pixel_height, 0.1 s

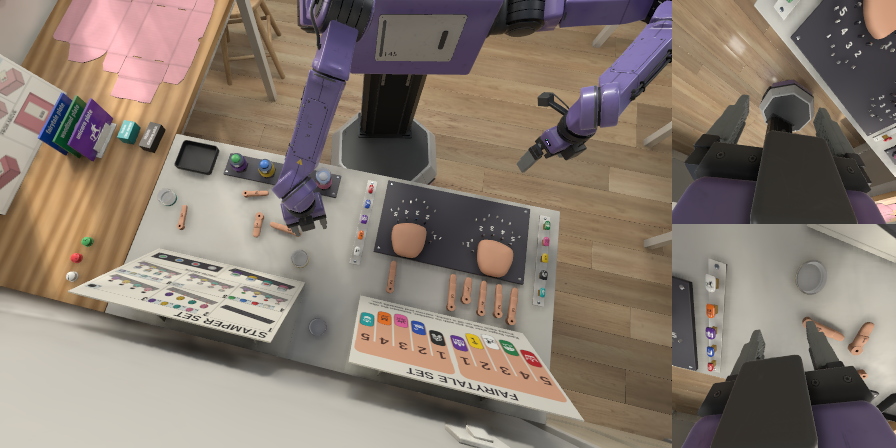R -91 904 267, 6 99 -11, -97 3 -26, 61. L 480 819 410, 0 100 0, -93 0 -38, 94. Base. Camera 984, -2 96 29, 100 3 0

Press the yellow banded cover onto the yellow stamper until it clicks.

R299247070508507504500 L541157165500500500500 B500500500
